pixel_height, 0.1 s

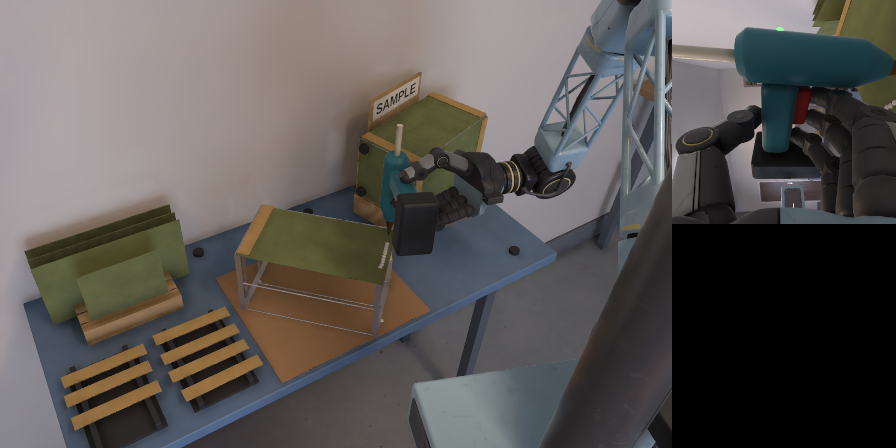R 148 666 856, -96 1 -28, 3 100 -8, 49, tips 0 -37 175, 30 36 178, 0 35 178, -30 18 179. Base. Camera 986, 2 65 76, 100 -3 0

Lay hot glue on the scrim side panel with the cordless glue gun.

R425189322514508497486t500509499i500493499m500495499r500485495 B500500500
